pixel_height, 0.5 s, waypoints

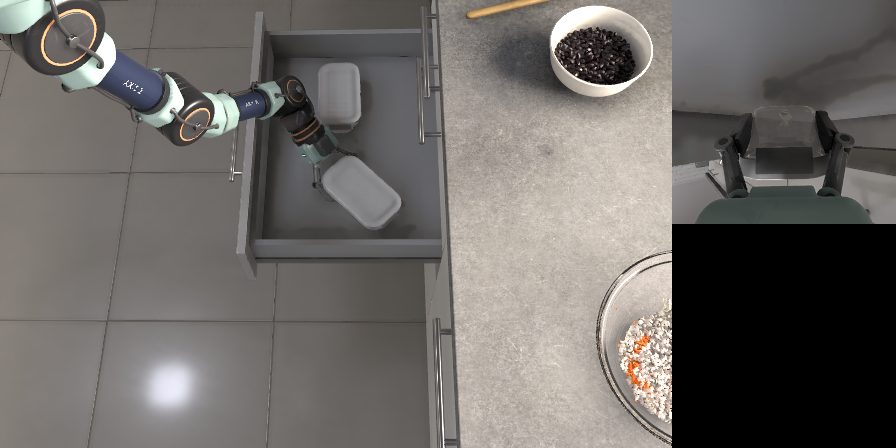R -45 1385 716, 51 67 -54, 72 0 69, 76. Camera 1414, -4 91 41, 100 5 0

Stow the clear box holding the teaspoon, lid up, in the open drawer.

R344186015500500500483
